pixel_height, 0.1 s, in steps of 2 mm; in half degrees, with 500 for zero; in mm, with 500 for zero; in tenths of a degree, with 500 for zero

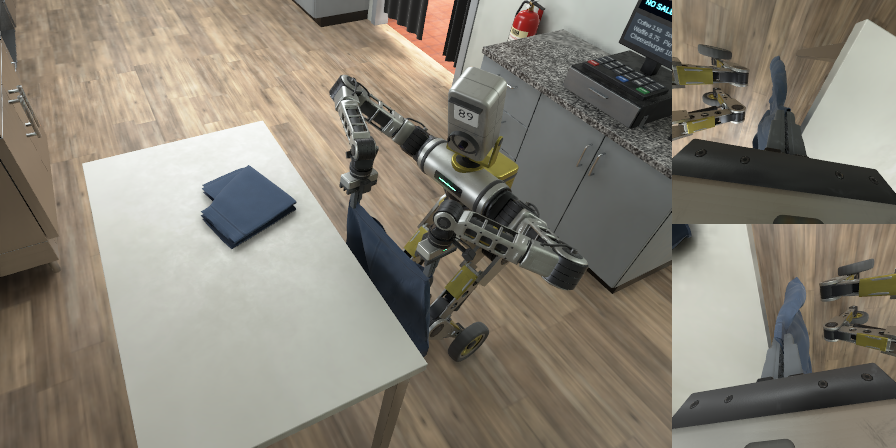R 94 1026 1095, -6 100 -4, 82 7 56, 3. L 289 1007 812, -6 100 -4, -82 -7 -57, 2. Base. Camera 1937, 2 72 70, 100 -3 0

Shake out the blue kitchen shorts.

R352209444502500496497 L425277453502500496498 B500500500
